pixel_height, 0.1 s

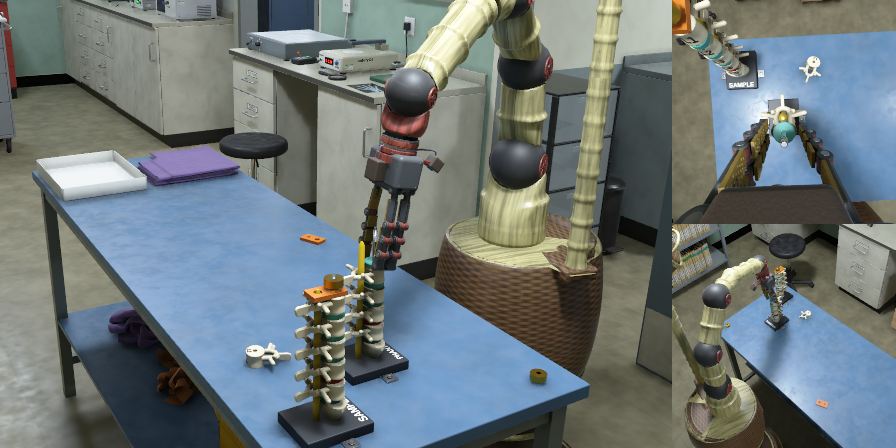R 78 532 1291, -18 98 -9, -51 -1 86, 49. Base. Camera 749, 1 35 94, 100 -2 0

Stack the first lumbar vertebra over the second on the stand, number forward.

R377249221500500500500 B500500500
